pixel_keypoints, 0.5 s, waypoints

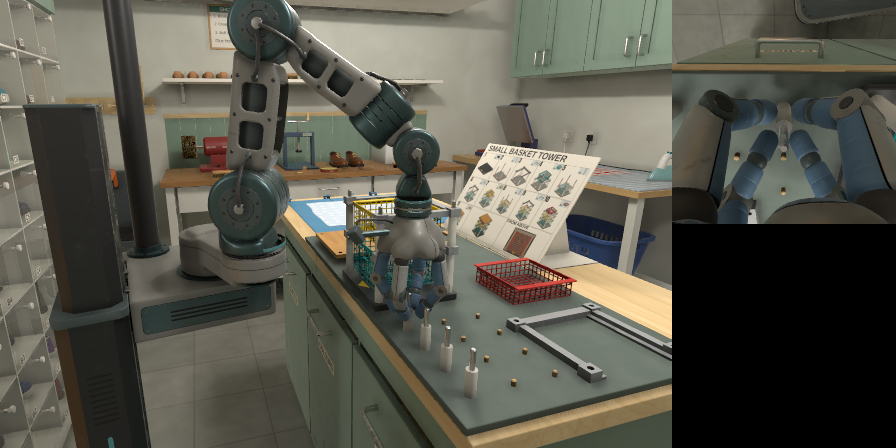R 124 139 750, 0 97 26, 46 -23 86, 24, tips 0 -22 158, 23 0 157, 0 21 158, -21 0 158. Base. Camera 391, -1 -96 -26

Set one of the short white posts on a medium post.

R574526503569629516573622489t500509500i491500500m500491500r511500499 B500500500
